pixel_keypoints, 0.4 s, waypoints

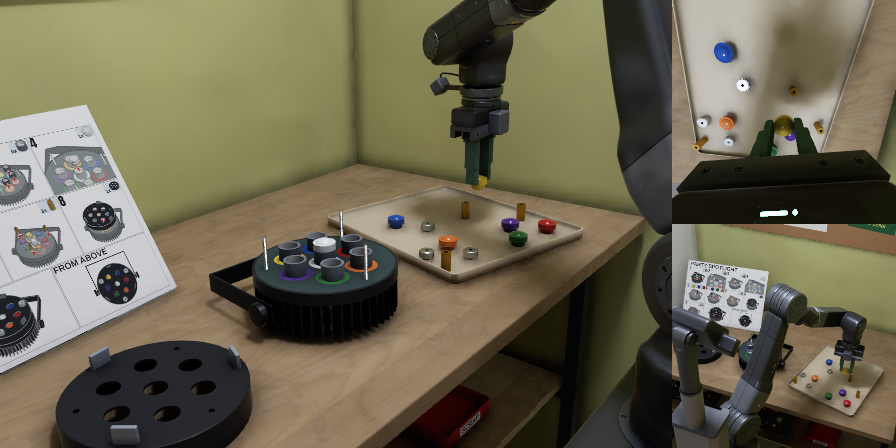R 244 -84 1118, 4 94 35, 67 -28 68, 28. Base. Camera 414, -4 -94 -34

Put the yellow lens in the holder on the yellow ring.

R586310408582427419589422403 B500500500
